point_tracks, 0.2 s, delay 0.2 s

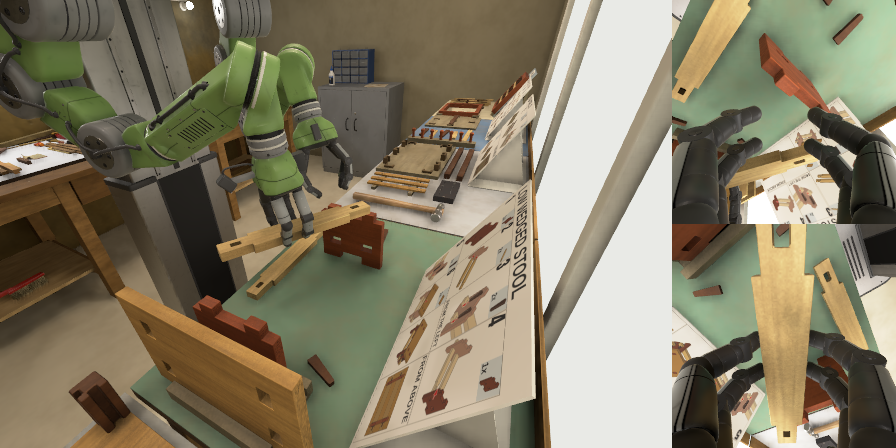R -84 9 551, 13 82 56, -51 -43 74, 37, tips 19 -26 146, 18 27 146, -18 27 146, -18 -26 146. L -14 -82 672, 28 93 24, 94 -32 12, 44, tips 19 30 146, 18 -30 146, -18 -30 146, -18 30 147. Base. Camera 485, -4 -85 -52
0: (273.6, 167.9, 0.484)
1: (295.7, 235.2, 0.530)
2: (283.3, 221.4, 0.572)
3: (0.019, -0.026, 0.146)
4: (0.018, 0.027, 0.146)
5: (-0.018, 0.027, 0.146)
6: (-0.018, -0.026, 0.146)
10: (312.6, 132.6, 0.643)
11: (342.2, 181.9, 0.676)
12: (315.2, 190.6, 0.668)
13: (0.019, 0.030, 0.146)
14: (0.018, -0.030, 0.146)
15: (-0.018, -0.030, 0.146)
16: (-0.018, 0.030, 0.147)
base: (0.000, 0.000, 0.000)

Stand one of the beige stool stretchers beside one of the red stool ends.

0: (273.4, 167.7, 0.484)
1: (293.9, 233.1, 0.535)
2: (284.7, 222.9, 0.567)
3: (0.018, 0.007, 0.130)
4: (0.018, -0.018, 0.122)
5: (-0.018, -0.018, 0.122)
6: (-0.018, 0.018, 0.122)
10: (313.9, 140.5, 0.655)
11: (343.9, 186.8, 0.697)
12: (320.4, 197.1, 0.672)
